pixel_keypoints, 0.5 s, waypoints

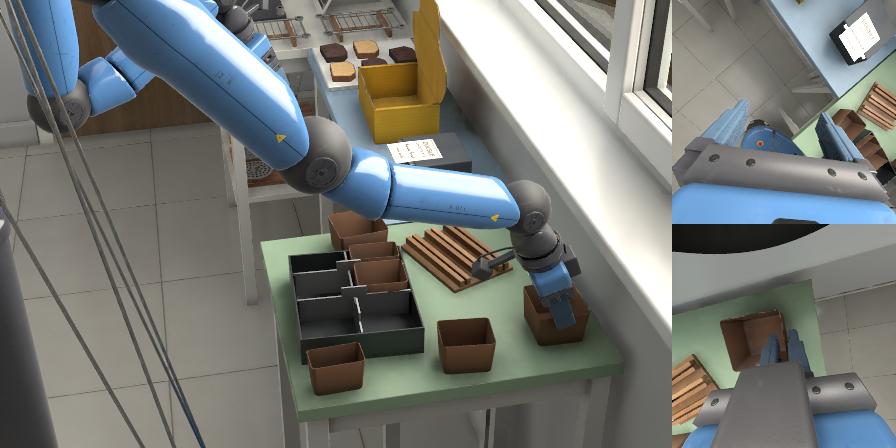R 340 136 1569, 37 71 60, 15 59 -79, 16. L -131 -238 1873, 30 67 68, 76 26 -60, 94. Base. Camera 1816, -3 -84 -54

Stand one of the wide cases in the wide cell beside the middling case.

R703551500720623498726642502 L403224500 B500500500
